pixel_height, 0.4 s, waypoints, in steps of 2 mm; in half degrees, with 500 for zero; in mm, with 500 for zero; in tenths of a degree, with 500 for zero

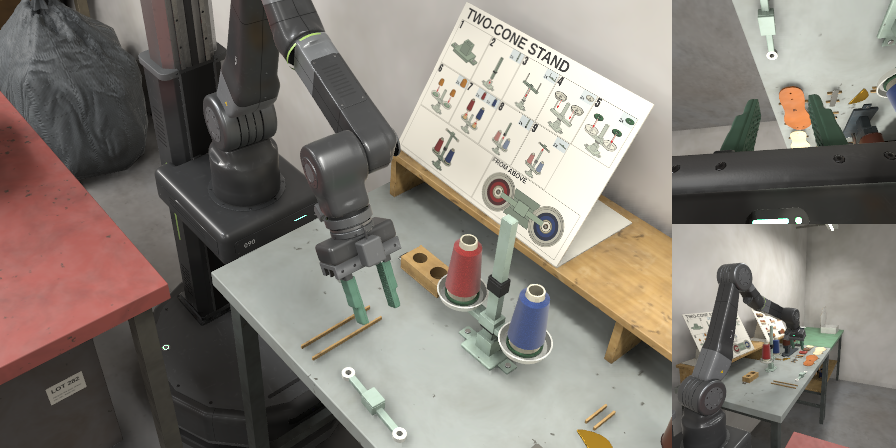R 55 894 825, 29 86 -41, 82 0 57, 47. Base. Camera 1888, 0 66 75, 100 1 0

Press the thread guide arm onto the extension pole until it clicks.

R364372429500502500500 B500500500
